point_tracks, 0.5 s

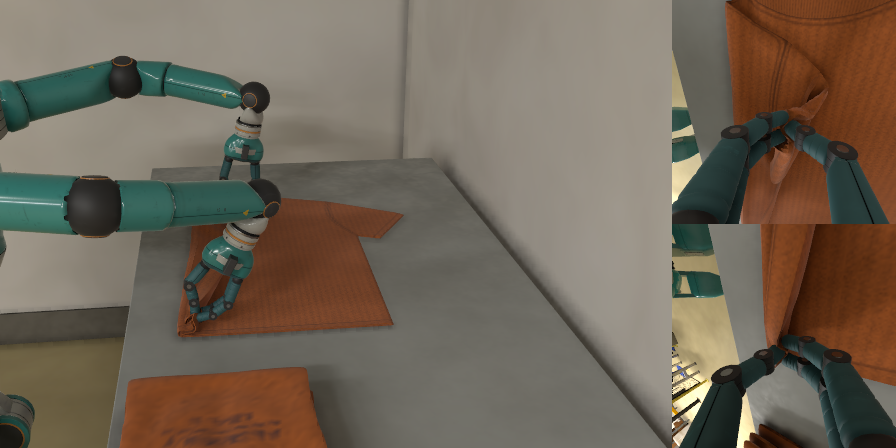R -242 154 1530, -48 83 27, 87 40 30, 0, tips 0 -8 145, 12 6 147, -12 4 146. L -235 -69 1997, -22 91 35, 96 15 22, 0, tips 0 9 145, 12 -3 147, -12 -4 146. Base. Camera 763, 1 -93 -38
0: (229.6, 253.6, 1.498)
1: (194.5, 307.0, 1.527)
2: (204.7, 311.1, 1.533)
3: (0.000, -0.008, 0.145)
4: (0.012, 0.006, 0.147)
5: (-0.012, 0.004, 0.146)
10: (243.6, 145.0, 1.955)
11: (238.5, 194.2, 1.999)
12: (230.0, 192.9, 1.995)
13: (0.000, 0.009, 0.145)
14: (0.012, -0.003, 0.147)
15: (-0.012, -0.004, 0.146)
base: (0.000, 0.000, 0.000)

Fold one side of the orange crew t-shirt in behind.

0: (223.4, 249.3, 1.493)
1: (188.3, 302.8, 1.522)
2: (198.6, 307.0, 1.528)
3: (0.000, 0.022, 0.125)
4: (0.012, -0.019, 0.132)
5: (-0.012, -0.018, 0.133)
10: (216.7, 121.8, 1.926)
11: (216.2, 172.6, 1.970)
12: (207.4, 171.9, 1.967)
13: (0.000, -0.021, 0.125)
14: (0.012, 0.023, 0.132)
15: (-0.012, 0.019, 0.132)
